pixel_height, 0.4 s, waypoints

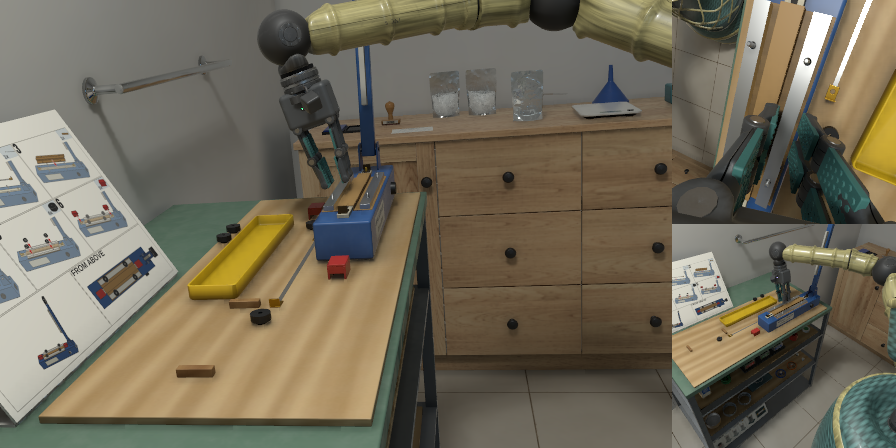R -26 243 1155, 25 97 -5, -95 26 16, 22. Base. Camera 353, -3 28 96, 100 10 0

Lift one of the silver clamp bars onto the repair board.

R336181093500499499500 B500500500
